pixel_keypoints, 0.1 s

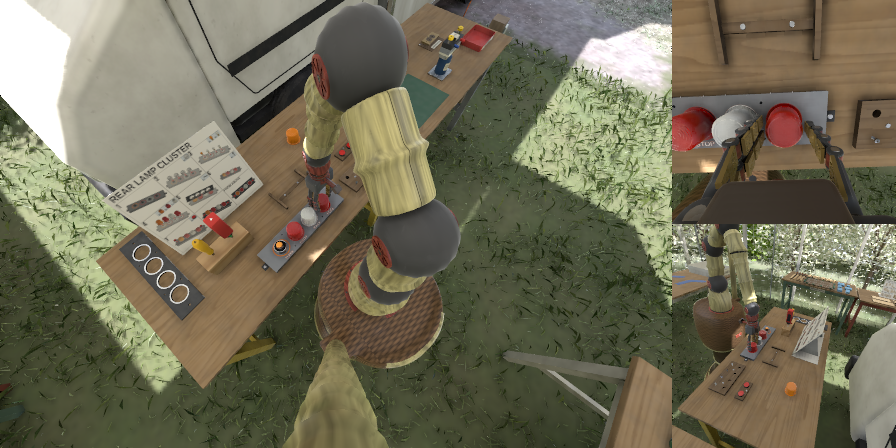R -57 -97 945, 0 39 92, 64 -71 31, 66. Base. Camera 897, 0 -39 -92

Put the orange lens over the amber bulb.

R482429472477466475491444476 B500500500
